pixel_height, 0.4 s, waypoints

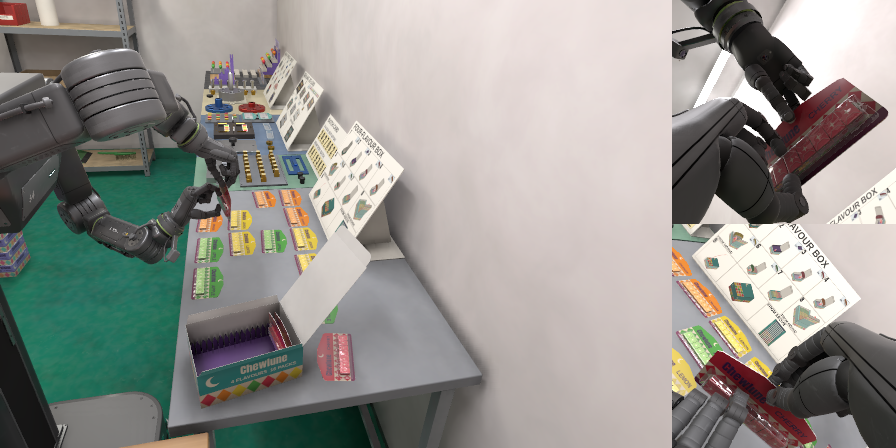R -226 398 878, 6 100 5, 86 -8 50, 0, tips 13 35 105, 19 45 105, 6 44 106, -8 34 53, -18 33 48. L -238 449 897, 89 1 46, -1 100 0, 11, tips 14 -22 91, 15 -53 92, 6 -37 53, -9 -35 47, -18 -35 43. Base. Camera 643, 3 49 87, 100 -6 0

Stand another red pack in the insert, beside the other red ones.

R224185243t502514495i499493497m499493496r500500498l501501497 L207200193500500500509t499505500i499492499m500502506r500502504l500501503 B500500500
